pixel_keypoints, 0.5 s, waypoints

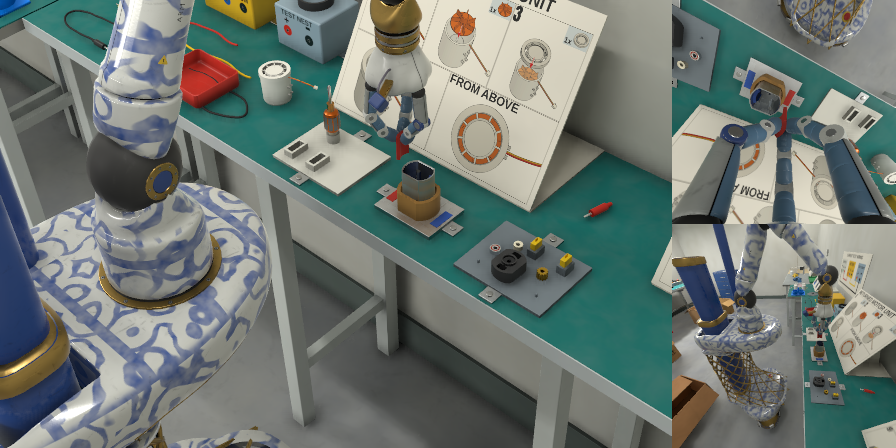R 93 -132 1468, 7 73 68, -65 -48 59, 4, tips 0 -11 147, 8 5 145, -8 5 146. Base. Camera 1031, -7 -74 -67

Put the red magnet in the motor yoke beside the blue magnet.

R566263498574372499563364497t500508496i500496499m502494498 B500500500
